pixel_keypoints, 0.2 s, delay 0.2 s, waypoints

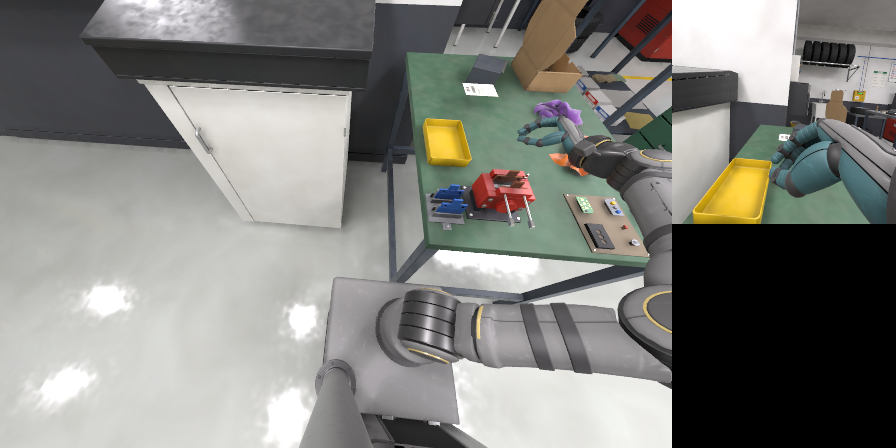R 458 -214 549, -57 -13 82, 38 -91 13, 3, tips 13 35 102, 19 50 105, 5 49 104. Base. Camera 563, 0 -49 -87

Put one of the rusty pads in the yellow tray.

R744374574681425535677411558t499492502i500501501m500503502 B500499500
